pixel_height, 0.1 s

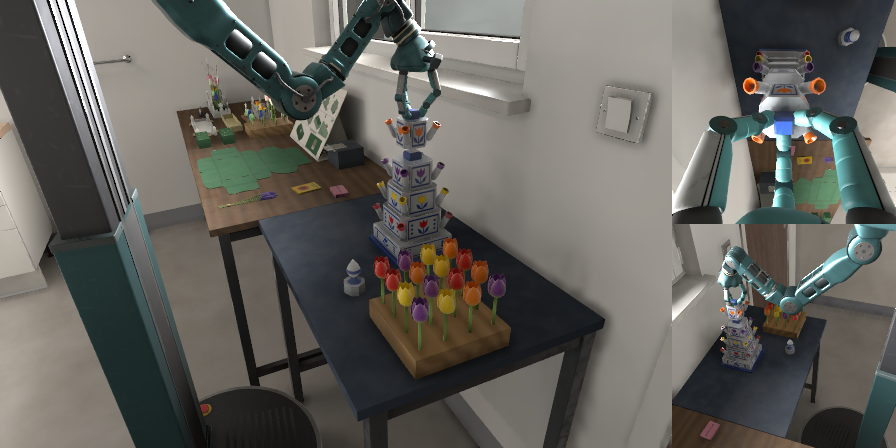R 159 252 1022, -1 100 0, -99 -1 15, 20, tips 0 -20 152, 18 10 151, -13 7 151. Base. Camera 608, -3 46 89, 100 7 0

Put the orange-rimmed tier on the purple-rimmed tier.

R412111355500501499485t500515493i482490490m517490490 B500500500
